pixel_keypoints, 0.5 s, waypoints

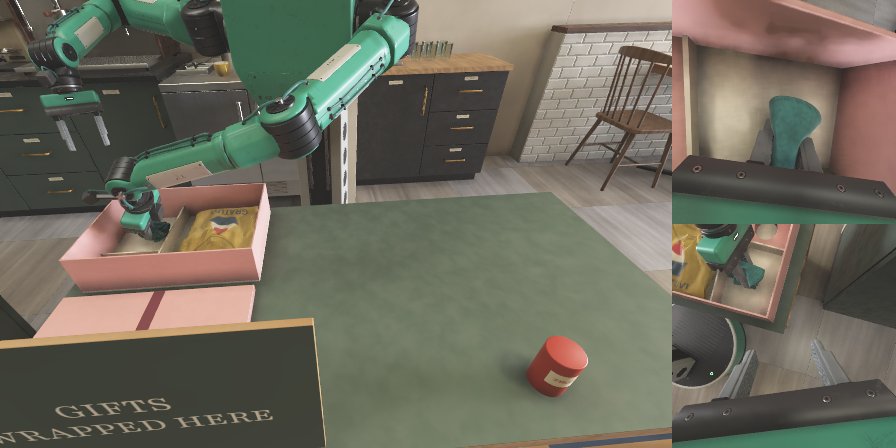R -640 -209 825, 17 94 29, -87 28 -40, 65. L -490 19 843, -24 55 80, 2 -82 57, 23. Base. Camera 541, -2 -79 -61

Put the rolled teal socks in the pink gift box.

R235306500 L305465503321487516311525489 B500500500
